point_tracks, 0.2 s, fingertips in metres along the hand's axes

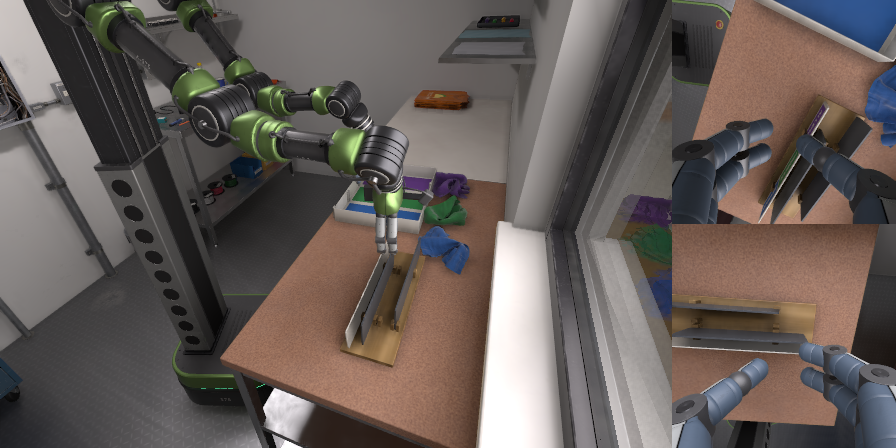R 113 37 745, 10 83 54, -22 55 -80, 26, tips 0 -22 146, 12 21 146, -12 21 146. L 85 -140 1050, -3 82 57, 100 4 -2, 20, tips 0 19 145, 12 -18 147, -12 -18 147. Base. Camera 768, -6 -82 -57
0: (386.8, 190.8, 0.680)
1: (389.2, 234.4, 0.764)
2: (387.0, 247.2, 0.727)
3 thumb: (0.000, -0.022, 0.146)
4 index: (0.012, 0.021, 0.146)
5 middle: (-0.012, 0.021, 0.146)
10: (366.4, 137.7, 0.981)
11: (369.9, 176.5, 1.049)
12: (356.7, 175.9, 1.050)
13 thumb: (0.000, 0.019, 0.145)
14 index: (0.012, -0.018, 0.147)
15 middle: (-0.012, -0.018, 0.147)
base: (0.000, 0.000, 0.000)

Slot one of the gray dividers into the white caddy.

0: (389.1, 192.5, 0.679)
1: (391.2, 235.8, 0.764)
2: (389.0, 248.8, 0.727)
4 index: (0.012, 0.021, 0.147)
5 middle: (-0.012, 0.021, 0.147)
10: (367.9, 138.7, 0.981)
11: (371.2, 177.4, 1.049)
12: (357.9, 176.8, 1.050)
13 thumb: (0.000, 0.019, 0.146)
14 index: (0.012, -0.018, 0.146)
15 middle: (-0.012, -0.019, 0.146)
base: (0.030, -0.006, -0.099)
